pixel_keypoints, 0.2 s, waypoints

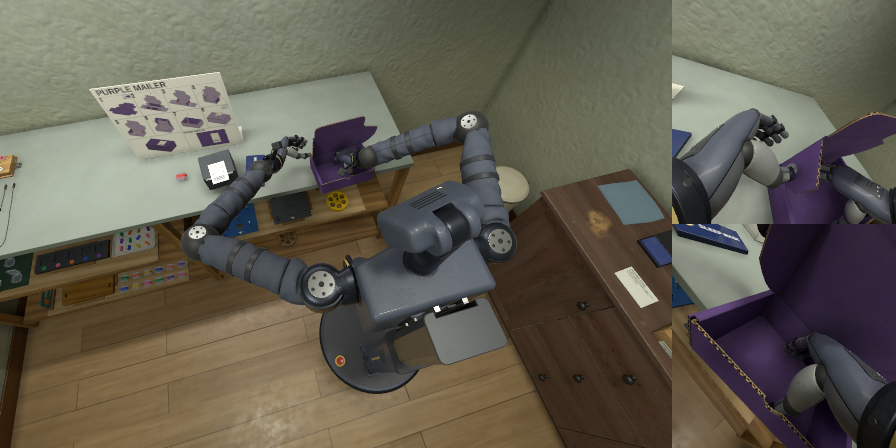R 32 -210 1210, -3 42 91, -59 -74 32, 92, tips 15 -6 124, 21 101 125, 4 101 126, -13 101 122, -28 101 104. L -110 -277 1112, 82 -6 57, 34 85 -40, 43, tips 13 -20 124, 21 -78 126, 4 -78 125, -12 -79 121, -27 -80 109. Base. Camera 1810, 2 -44 -90

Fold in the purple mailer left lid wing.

R509395513514436511501412509t503502501m500495502r499505499l500500500 L442380502476396500470374504t503509501m500499500l500500500 B500500500
